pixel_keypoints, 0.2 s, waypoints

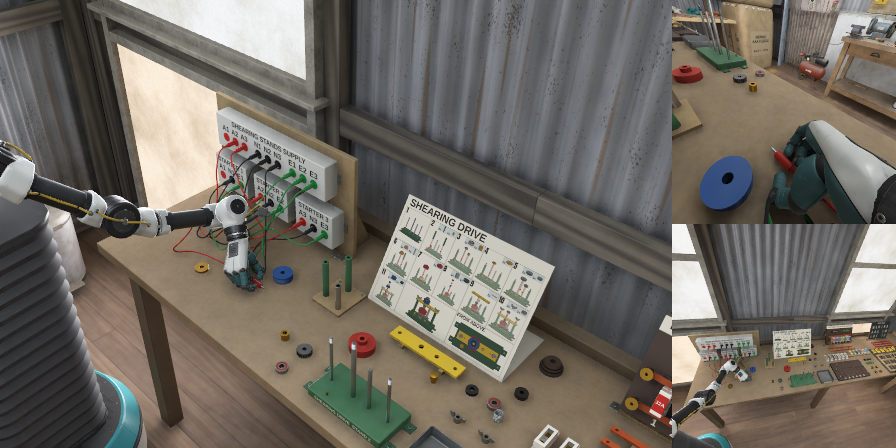R -214 170 1923, 47 79 40, -29 57 -77, 14, tips 18 24 107, 18 64 108, 7 44 74, -10 40 66, -22 39 59. Base. Camera 1271, 0 -81 -59

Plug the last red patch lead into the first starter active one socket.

R399542500423589499419597502t499501499i500495500m500500500r500501498l500500500 B500500500
